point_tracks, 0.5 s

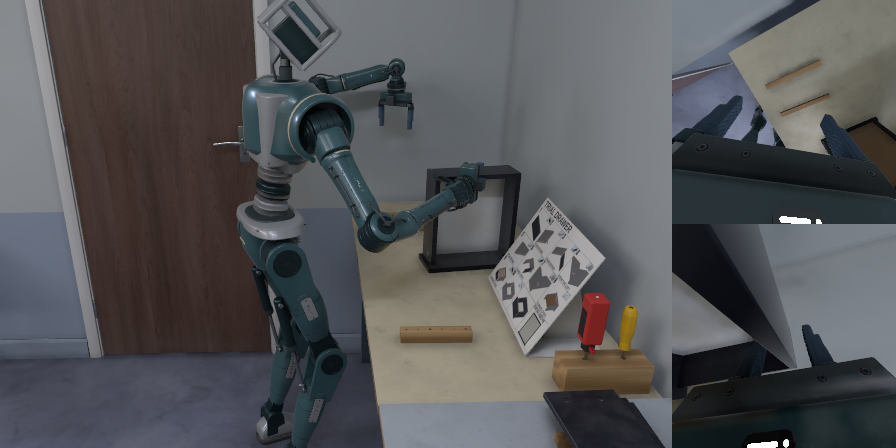R 437 -151 1825, 50 -33 80, -1 -93 -37, 50. L 224 -375 2244, 2 93 37, 81 21 -55, 110. Base. Camera 829, -1 -93 -36
0: (465.2, 184.3, 1.729)
1: (477.1, 184.4, 1.838)
2: (478.9, 162.5, 1.812)
10: (395.2, 91.1, 2.200)
11: (409.7, 125.3, 2.208)
12: (379.9, 121.4, 2.280)
base: (0.000, 0.000, 0.000)

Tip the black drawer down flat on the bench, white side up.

0: (464.9, 184.3, 1.728)
1: (477.4, 177.7, 1.830)
2: (478.1, 169.4, 1.820)
10: (395.1, 91.1, 2.200)
11: (409.6, 125.4, 2.208)
12: (379.8, 121.5, 2.280)
